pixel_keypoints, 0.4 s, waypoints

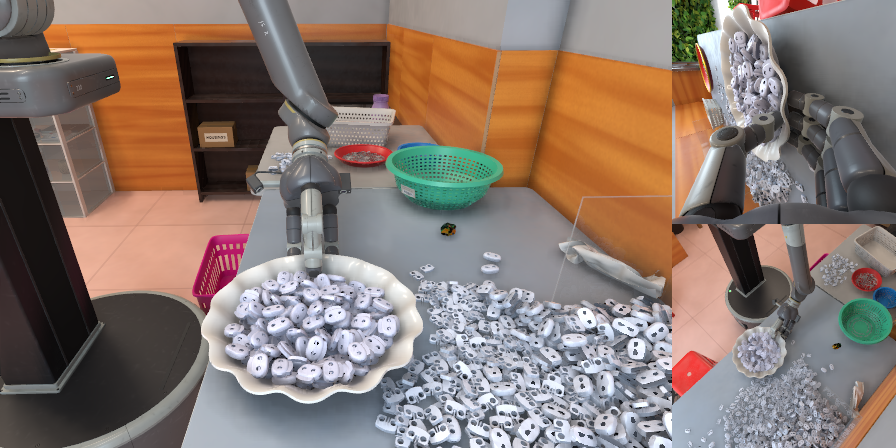R -34 60 619, 5 92 -39, -4 39 92, 3, tips 0 -12 175, 30 12 178, 0 14 178, -30 11 178. Camera 382, 0 -89 -46

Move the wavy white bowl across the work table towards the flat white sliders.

R473422487476524484476536520t500486501i500511500m500508501r500512500
